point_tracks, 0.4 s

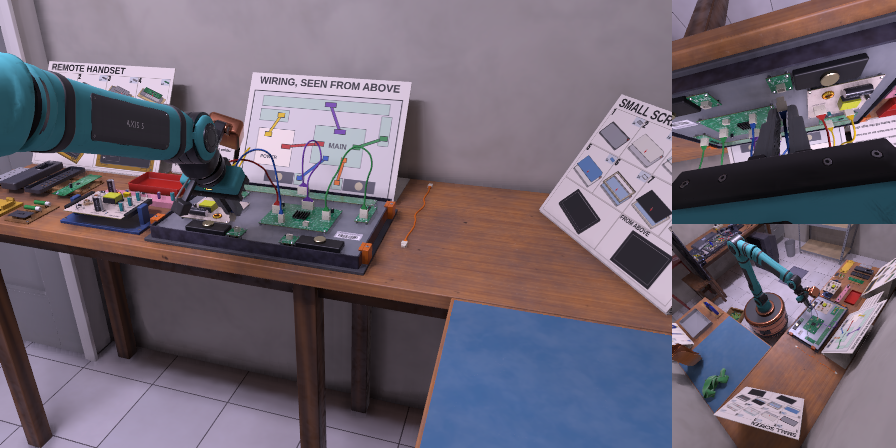R -205 -31 1112, 18 50 85, -95 -13 28, 11. Base. Camera 1347, -1 -90 -44
0: (208.8, 172.7, 1.010)
1: (238.6, 208.2, 1.107)
2: (224.6, 206.4, 1.116)
base: (0.000, 0.000, 0.000)

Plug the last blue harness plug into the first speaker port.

0: (213.5, 176.6, 1.028)
1: (241.4, 211.6, 1.125)
2: (228.7, 209.8, 1.133)
